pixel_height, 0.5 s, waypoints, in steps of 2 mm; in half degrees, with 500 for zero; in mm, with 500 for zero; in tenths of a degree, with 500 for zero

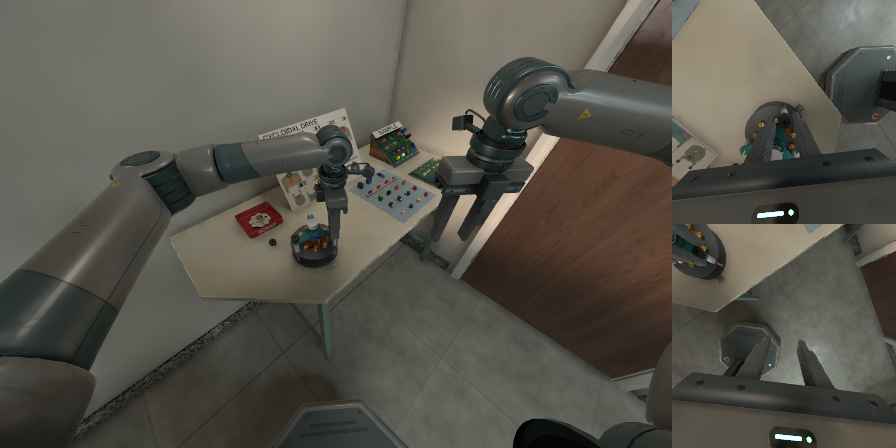R 236 341 318, 0 100 0, 100 0 7, 50. L -7 476 458, 0 100 0, 18 0 -98, 32. Base. Camera 1349, 0 70 71, 100 0 0

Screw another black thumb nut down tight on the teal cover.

R449233504 L333229437500358500500 B500500500
